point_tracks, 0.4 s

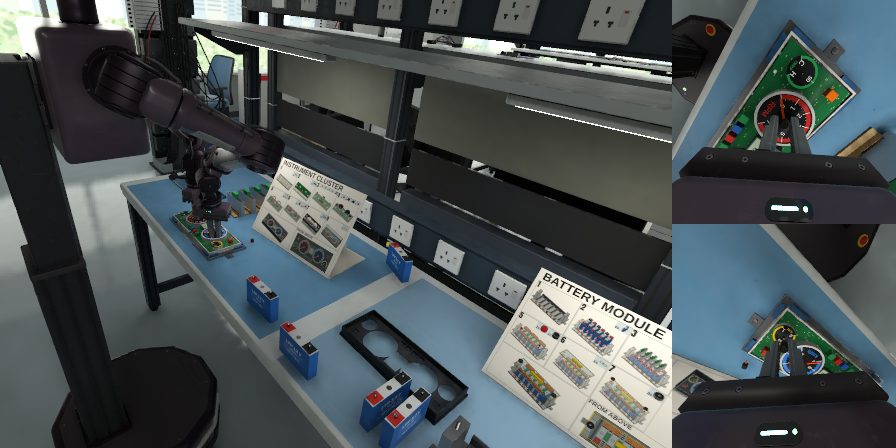R -408 32 1296, -8 80 60, -99 -12 2, 12. L -522 -34 1455, -10 87 48, 27 -44 86, 16. Base. Camera 764, 9 -87 -48
0: (210.4, 203.0, 1.224)
1: (219.0, 233.0, 1.296)
2: (209.7, 231.9, 1.296)
10: (195.1, 185.1, 1.398)
11: (200.3, 212.2, 1.470)
12: (194.8, 216.2, 1.439)
base: (0.000, 0.000, 0.000)

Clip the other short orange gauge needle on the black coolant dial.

0: (210.5, 203.3, 1.222)
1: (217.4, 233.1, 1.294)
2: (211.6, 232.4, 1.294)
10: (195.1, 184.5, 1.397)
11: (201.0, 211.1, 1.474)
12: (193.9, 216.3, 1.434)
